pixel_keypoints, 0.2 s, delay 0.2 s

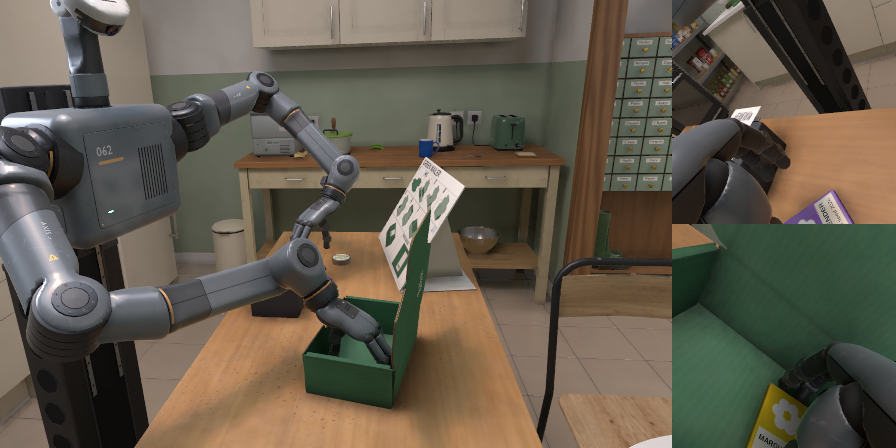R 41 255 869, 3 96 29, 94 7 -33, 77, tips 17 3 124, 28 98 126, 6 96 125, -17 91 121. L -62 63 1265, 2 95 30, 79 -20 58, 75, tips 17 -1 123, 28 -93 125, 6 -93 125, -17 -93 121. Base. Camera 522, -3 -95 -30

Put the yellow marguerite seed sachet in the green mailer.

R521577480492662485554677477t500487499i501507498m500506500r499511500 L474477504489536501462547505t500500500i500500500m500500500r500500500 B500500500
